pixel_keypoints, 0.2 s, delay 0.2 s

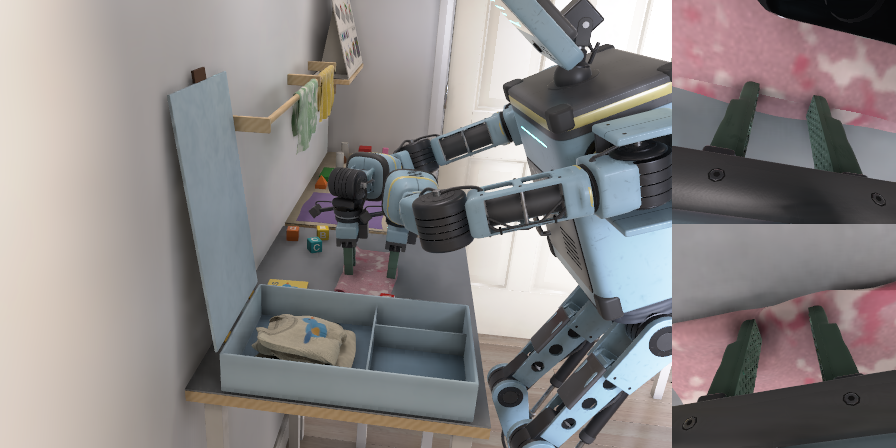R 34 100 1427, 3 93 37, 14 -37 92, 38. L 135 108 1418, -10 92 39, 15 -37 92, 39. Base. Camera 648, 4 -92 -38

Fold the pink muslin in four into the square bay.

R512493501 L562499501555559501554575501 B500500500
